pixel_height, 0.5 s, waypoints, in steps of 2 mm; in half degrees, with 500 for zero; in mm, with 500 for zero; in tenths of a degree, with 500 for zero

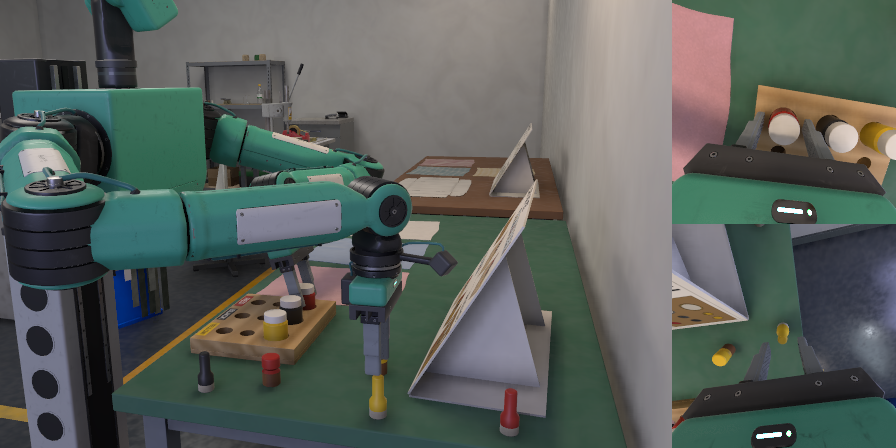R 50 362 788, 1 100 0, -28 0 -96, 40. L -67 400 1154, 26 96 -7, -30 1 -96, 57. Base. Camera 1250, 0 22 98, 100 2 0

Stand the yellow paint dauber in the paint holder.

R376357444500500500500 L307271448501499502500 B500500500
